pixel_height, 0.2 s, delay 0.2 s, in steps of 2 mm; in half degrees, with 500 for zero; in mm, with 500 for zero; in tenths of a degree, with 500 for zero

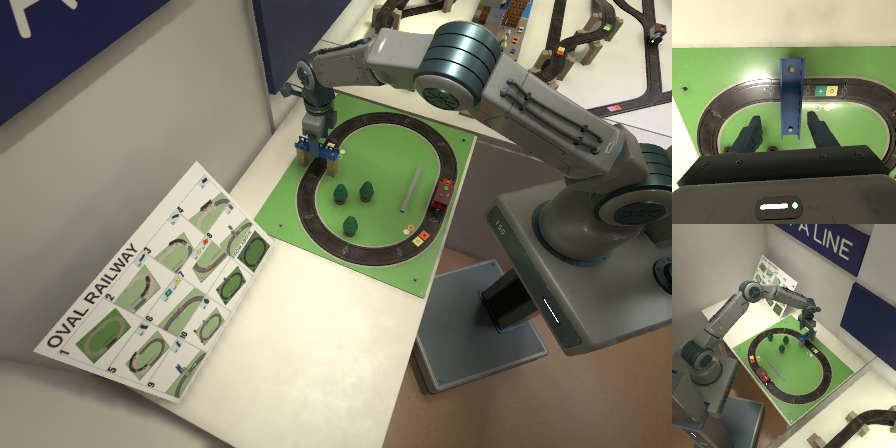R -32 688 664, 1 100 -1, 33 0 95, 64. Base. Camera 1617, 2 86 51, 100 -2 0

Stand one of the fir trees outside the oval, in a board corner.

R336167465500458501500 B500500500
